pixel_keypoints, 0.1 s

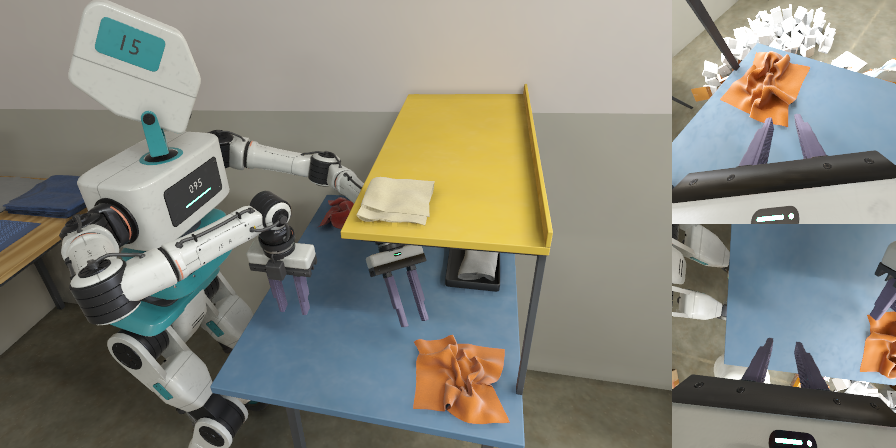R -91 178 1040, 12 78 61, 96 8 -28, 40. L 179 219 1108, 28 95 -13, -94 24 -23, 40. Base. Camera 841, -9 -85 -52

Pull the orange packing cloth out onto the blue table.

R447561504445619503470623503 L563569499566649499590638499 B500500500
